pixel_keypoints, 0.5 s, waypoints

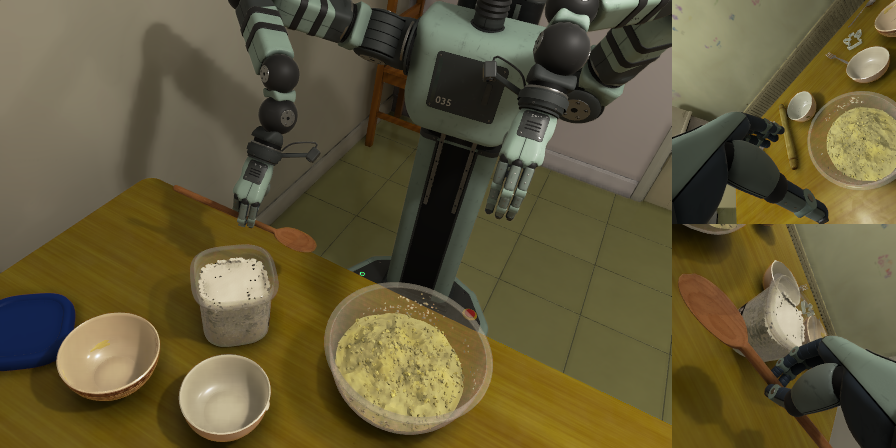R -163 -11 1060, -26 68 68, -26 63 -73, 5, tips 13 32 103, 20 51 104, 5 50 104, -8 36 47. L 235 -50 796, -10 74 66, 39 -58 71, 81, tips 13 10 103, 18 -89 104, 3 -89 105, -11 -90 102. Camera 1605, 10 -75 -66

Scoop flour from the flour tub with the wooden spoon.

R405373418388439426382448429t501520490i499489496m499489495r500500500 L689337500668420500656476500
